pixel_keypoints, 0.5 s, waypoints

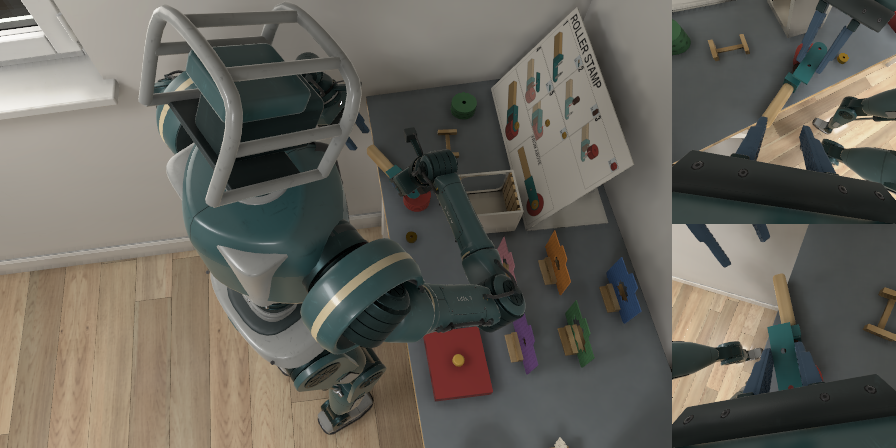R 157 -107 1387, -24 4 97, 80 -56 22, 31. L 52 -208 1412, 54 63 56, -54 77 -34, 46. Base. Camera 1270, -7 -44 -89

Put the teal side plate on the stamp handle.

R588420509566433511572426506 L493314500 B500500500
